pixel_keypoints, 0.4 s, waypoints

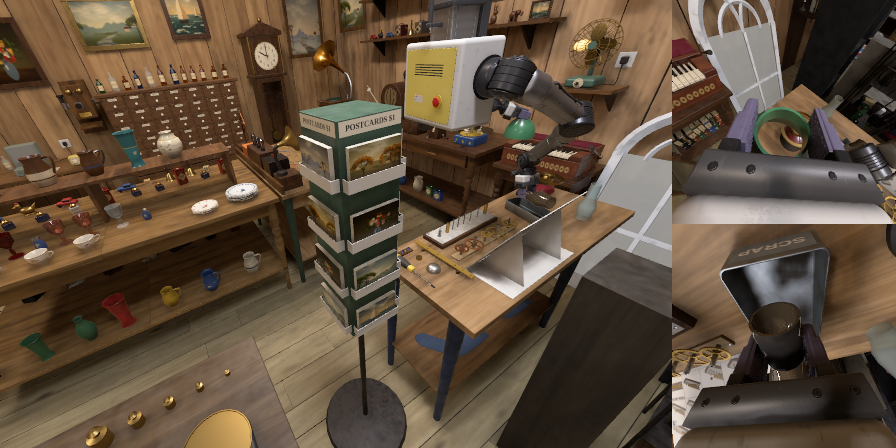R 941 -144 1383, 14 95 29, 96 -20 17, 42. L 973 -563 1434, 92 36 -14, -33 53 -78, 58. Base. Camera 787, -8 -84 -53

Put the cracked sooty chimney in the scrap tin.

R688424508683461509691459506 L664324500689337504686333496 B500500500
